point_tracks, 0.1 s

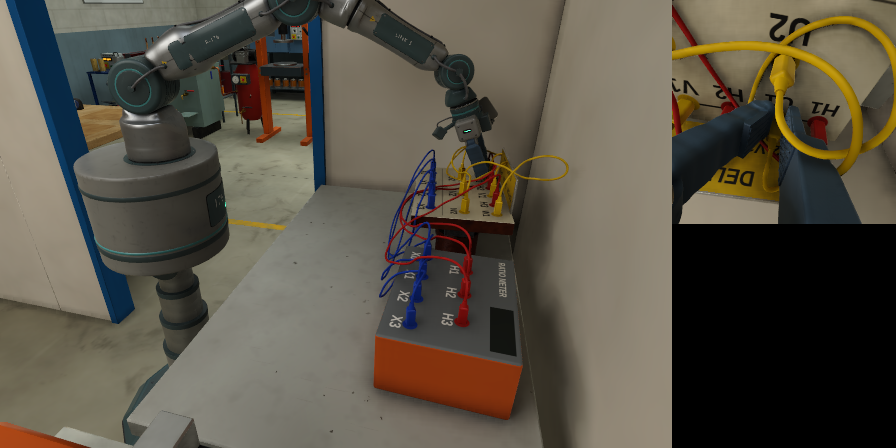R 359 -125 1023, 39 86 32, 34 -46 82, 11. Base. Camera 532, -2 -89 -46
0: (468.9, 124.8, 0.984)
1: (482.7, 173.6, 1.010)
2: (483.4, 169.0, 1.036)
base: (0.000, 0.000, 0.000)

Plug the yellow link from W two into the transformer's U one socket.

0: (468.9, 124.2, 0.984)
1: (482.4, 174.1, 1.005)
2: (483.4, 167.5, 1.041)
